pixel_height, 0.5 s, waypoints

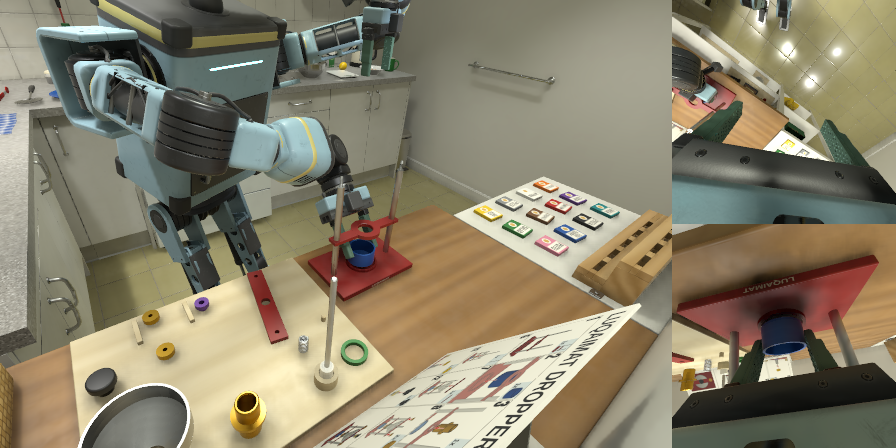R 81 439 567, 39 74 -54, 81 0 59, 55. L 106 139 889, 0 100 0, 49 0 87, 110. Base. Camera 488, 4 56 83, 100 -6 0

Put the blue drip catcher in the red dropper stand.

R359250040500500500490 B500500500
